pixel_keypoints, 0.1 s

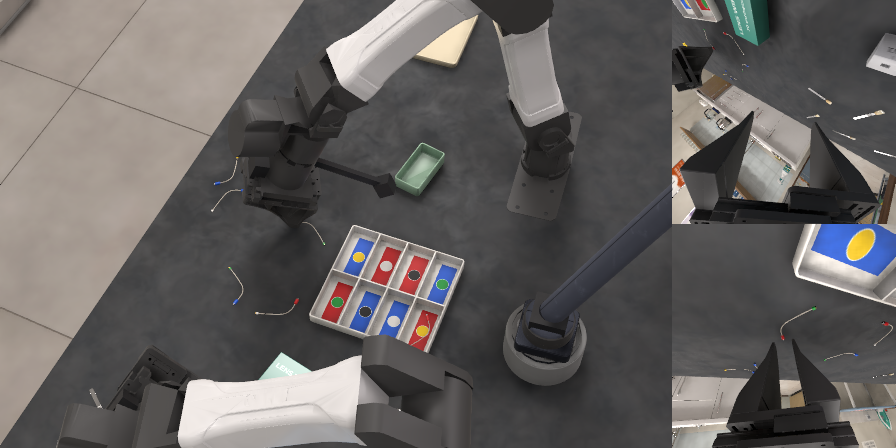R -56 -12 1542, -35 55 76, 10 82 -56, 21. L -172 220 1280, -16 -19 97, -59 80 6, 75. Camera 1282, -4 -57 -82

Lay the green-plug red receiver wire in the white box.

R488412503457473502460506504 L353845500
